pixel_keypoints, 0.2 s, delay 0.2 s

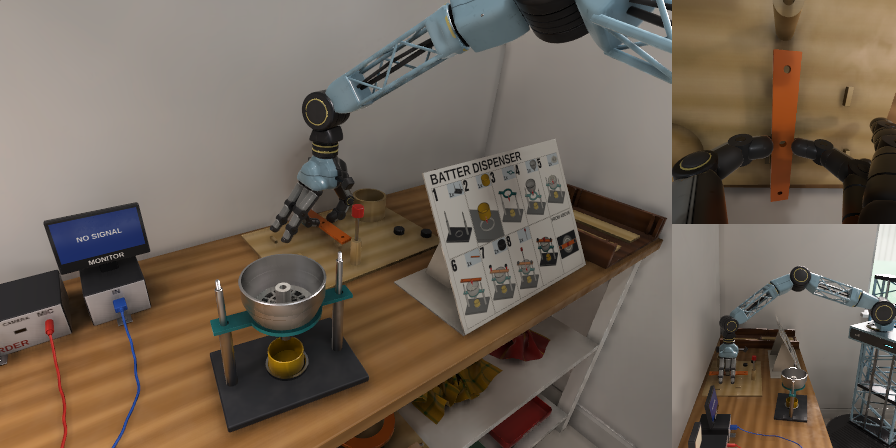R -34 -2 997, -5 89 46, -83 22 -51, 21, tips 0 -25 158, 30 114 166, 0 19 160, -30 113 166. Camera 520, 2 -88 -47

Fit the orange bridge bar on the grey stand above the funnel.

R487424496490491492481494499t500507497i500494504m500489495r500502498
